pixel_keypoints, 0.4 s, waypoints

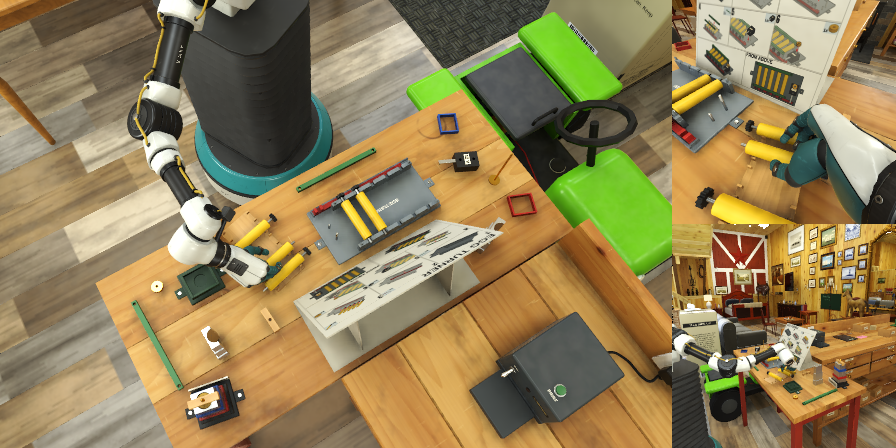R -156 84 1327, 38 -9 92, 71 66 -23, 16, tips 15 25 124, 15 69 125, 7 44 75, -10 40 66, -21 39 60. Base. Camera 1315, 3 -36 -93

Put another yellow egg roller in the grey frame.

R410566514432549512439560514t500500500i500499500m500500500r500500500l500500500 B500500500
